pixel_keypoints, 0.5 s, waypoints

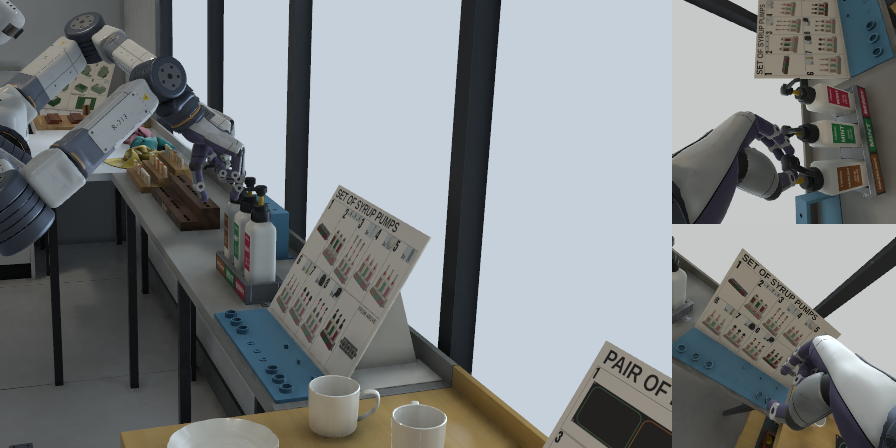R -199 -52 1557, -3 97 26, 93 -7 36, 23, tips 15 20 124, 15 73 125, 7 43 74, -10 40 66, -22 39 60. L -253 -136 2030, 24 77 60, -82 -18 55, 17, tips 15 -30 124, 23 -61 125, 6 -63 125, -10 -43 56, -22 -42 51. Base. Camera 659, 4 -97 -25

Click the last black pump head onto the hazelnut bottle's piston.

R384350500370455500398452501t500500500i499501500m500500500r500500500l500500500 L388338522397402521405403527t502481494i499510497m500510495r500500500l500500500 B500500500
